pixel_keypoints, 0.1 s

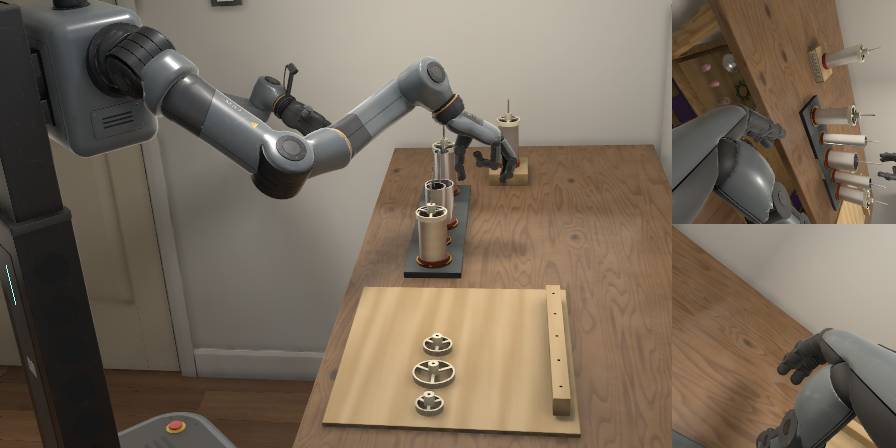R 284 -98 1766, 8 90 42, 98 1 -22, 63, tips 16 7 124, 27 87 125, 6 87 125, -13 40 67. L -33 -229 2189, 27 35 -90, -76 -50 -42, 96, tips 17 13 122, 29 -106 123, 6 -107 125, -18 -107 121. Base. Camera 821, -8 -91 -41

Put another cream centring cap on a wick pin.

R645356475621445476669446475t500500500i500500500m500500500r500500500 L473339500 B500500500
